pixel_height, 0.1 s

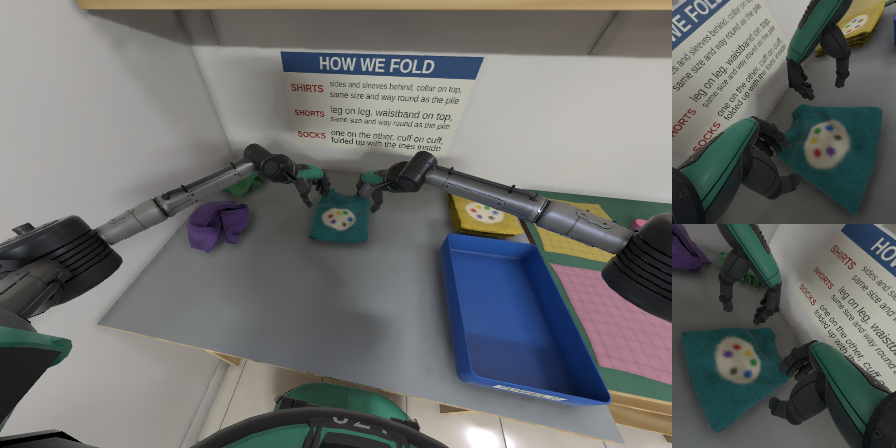R 86 443 476, -4 99 12, -45 -13 88, 41, tips 15 19 124, 21 75 125, 4 75 125, -13 76 122, -27 78 109. L -63 444 498, 8 99 9, -68 12 -72, 41, tips 15 -19 125, 21 -75 126, 4 -75 125, -13 -76 122, -28 -78 109. Base. Head 9 43. Camera 544, -1 75 66, 100 1 0

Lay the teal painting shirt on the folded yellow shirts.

R366211094498498500501t500500500i500500500m500500500r500500500l500500500 L313206095498502501499t500500500i500500500m500500500r500500500l500500500 B500500500 E499500
